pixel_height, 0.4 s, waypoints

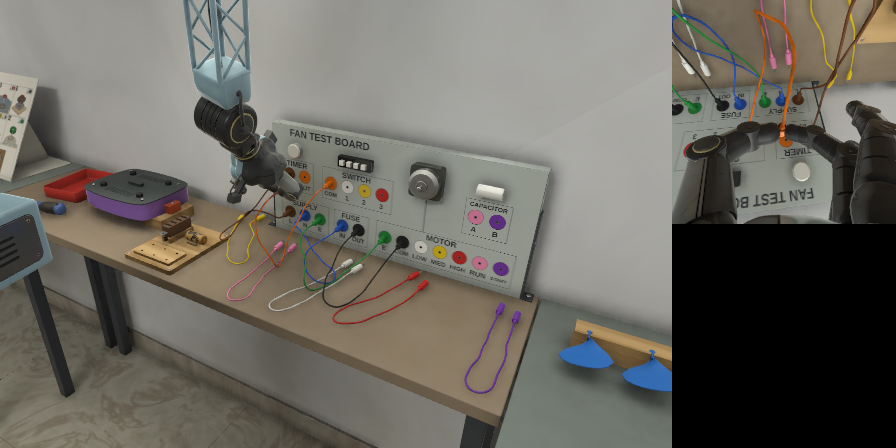R -121 426 1001, 24 75 62, -85 -14 50, 5, tips 0 -17 158, 30 90 178, 0 11 161, -30 102 174. Camera 601, 1 45 89, 100 -2 0

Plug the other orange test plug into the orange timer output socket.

R290182170500498501495t500516489i500504499m500475482r500505497
